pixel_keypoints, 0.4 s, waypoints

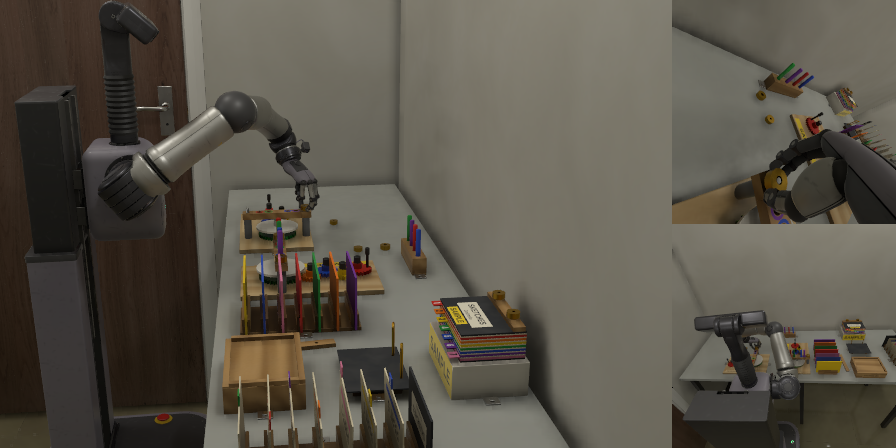R -74 -47 2019, 1 95 30, 62 23 -75, 16, tips 9 24 104, 20 51 105, 5 55 105, -8 34 49. Base. Camera 655, -1 -95 -30

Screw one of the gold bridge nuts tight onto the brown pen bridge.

R469400500468468498470472502t510526489i498488496m499484492r500501499 B500500500
